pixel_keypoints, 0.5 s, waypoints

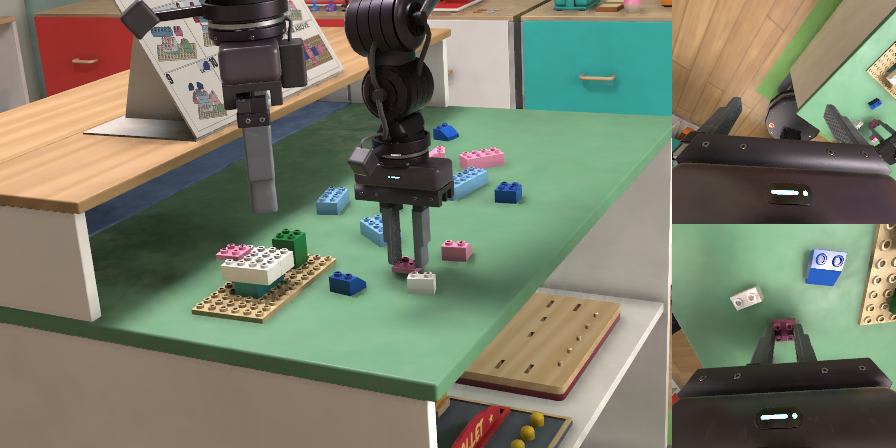R 88 38 1368, 8 94 33, -88 -9 47, 25. L -63 -41 956, 8 94 33, -8 -33 94, 110. Base. Camera 519, -8 -94 -33

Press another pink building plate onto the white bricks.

R474347478492496475477495467 L412218500 B500500500
